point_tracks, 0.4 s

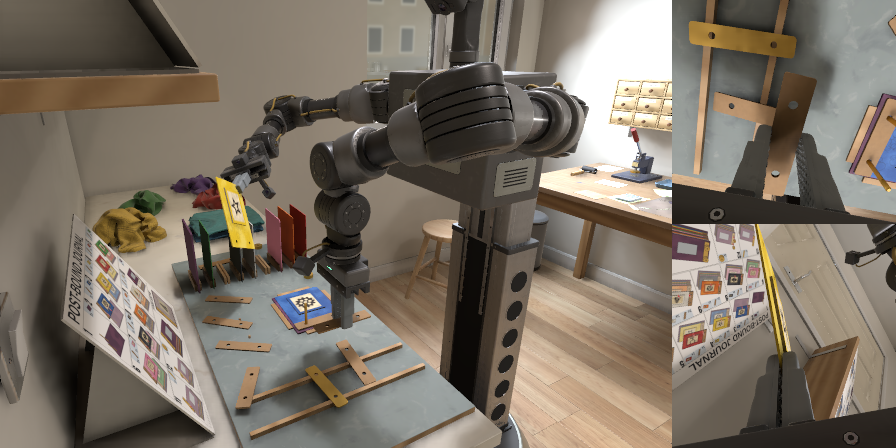R -223 -81 979, -2 47 -88, 94 -29 -18, 1. L 12 171 790, 1 93 36, -47 -31 83, 23. Base. Camera 1371, -1 -93 -36
0: (247.4, 168.4, 1.084)
1: (232.6, 188.8, 0.980)
2: (240.9, 186.0, 0.977)
10: (341.1, 256.8, 0.747)
11: (335.8, 310.4, 0.808)
12: (347.1, 321.9, 0.773)
base: (0.000, 0.000, 0.000)

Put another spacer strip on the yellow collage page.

0: (289.0, 184.9, 1.054)
1: (267.4, 202.4, 0.950)
2: (273.7, 197.2, 0.942)
10: (339.5, 238.6, 0.803)
11: (337.7, 292.5, 0.855)
12: (342.5, 297.1, 0.839)
